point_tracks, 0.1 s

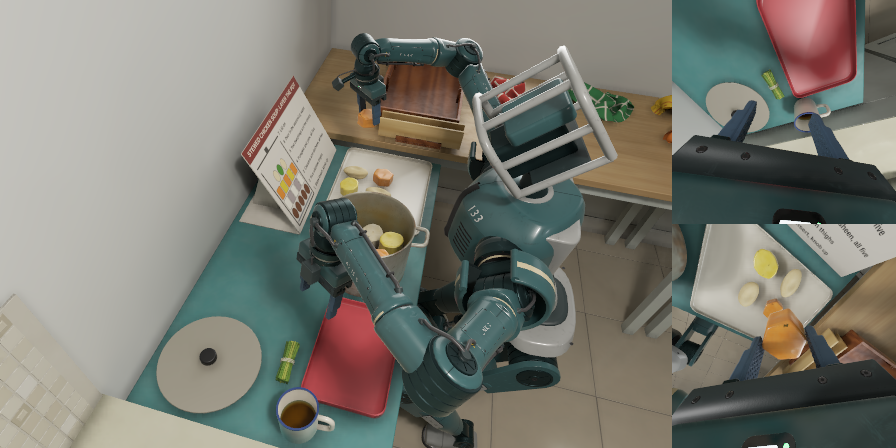R 97 -319 1305, 11 61 79, -54 -63 56, 58. L -36 147 889, -16 76 63, 63 57 -52, 74. Base. Camera 985, 3 -69 -73
0: (366.1, 78.1, 1.211)
1: (376.2, 120.3, 1.284)
2: (360.7, 107.1, 1.327)
10: (325.9, 254.0, 0.813)
11: (332.0, 313.2, 0.865)
12: (303.0, 282.1, 0.914)
base: (0.000, 0.000, 0.000)

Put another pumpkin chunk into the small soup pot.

0: (368.4, 83.4, 1.163)
1: (379.0, 125.7, 1.239)
2: (361.6, 113.8, 1.277)
10: (326.0, 254.1, 0.813)
11: (332.0, 313.2, 0.865)
12: (303.0, 282.1, 0.914)
